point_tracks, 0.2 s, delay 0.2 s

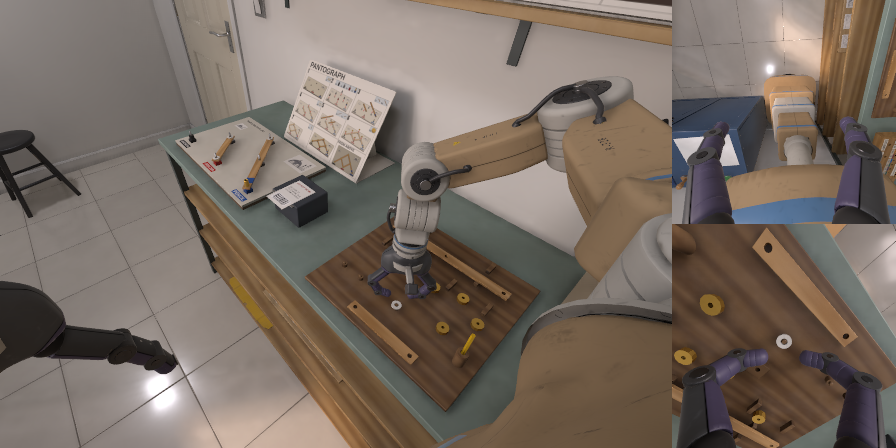R 132 153 699, 0 74 67, -100 -6 7, 32, tips 0 -25 130, 0 24 131. L -210 153 257, 0 75 67, 76 -43 48, 126, tips 0 75 146, 0 -74 147. Base. Head -40 42. Camera 637, 0 -74 -67
0: (405.7, 257.1, 0.619)
1: (410.0, 296.4, 0.697)
2: (385.1, 294.4, 0.701)
3: (0.000, -0.025, 0.130)
4: (0.000, 0.024, 0.131)
10: (-57.6, 342.4, 0.177)
11: (160.3, 360.9, 0.293)
12: (-60.8, 498.2, 0.222)
13: (0.000, 0.075, 0.146)
14: (0.000, -0.074, 0.147)
base: (0.000, 0.000, 0.000)
head: (-0.700, 0.735)

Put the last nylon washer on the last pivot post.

0: (405.5, 261.1, 0.625)
1: (409.3, 299.4, 0.704)
2: (384.8, 297.3, 0.707)
10: (-58.9, 343.4, 0.177)
11: (160.0, 361.6, 0.292)
12: (-61.8, 499.6, 0.222)
head: (-0.698, 0.735)
